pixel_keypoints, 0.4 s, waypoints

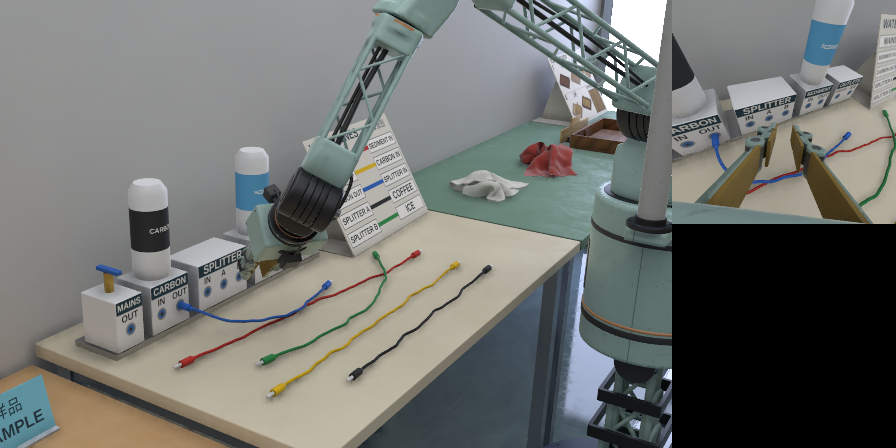R -156 85 1707, -34 37 87, 91 -11 40, 29. Camera 748, 2 -95 -32

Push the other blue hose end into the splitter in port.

R460513549454543558477545544
